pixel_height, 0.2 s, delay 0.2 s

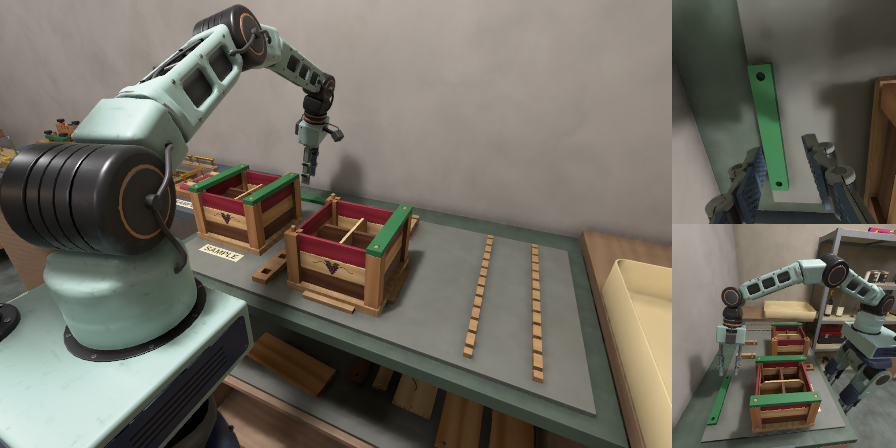R -88 371 1020, -15 96 25, -30 19 -93, 39. Base. Camera 496, 0 48 88, 100 1 0

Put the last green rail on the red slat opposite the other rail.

R304185067502515506500 B500500500
